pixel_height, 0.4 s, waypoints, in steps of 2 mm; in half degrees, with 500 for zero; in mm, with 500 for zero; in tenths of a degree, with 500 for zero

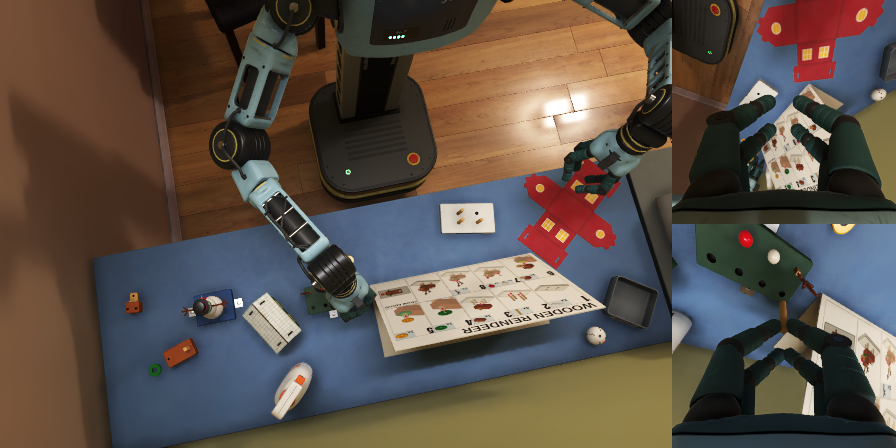R 48 1042 12, 24 93 -27, 75 0 66, 3, tips 18 -10 131, 19 9 132, -19 6 130, -19 -5 130. L 493 901 262, -18 96 -20, 68 -3 -74, 17, tips 18 17 131, 19 -16 131, -19 -17 131, -19 16 131. Base. Camera 1869, 0 98 18, 100 0 0

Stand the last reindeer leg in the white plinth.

R373279439500500500497t500510495i500485493m500490494r500511494 L579176484500500500499i500500500m500500500r500501500 B500500500
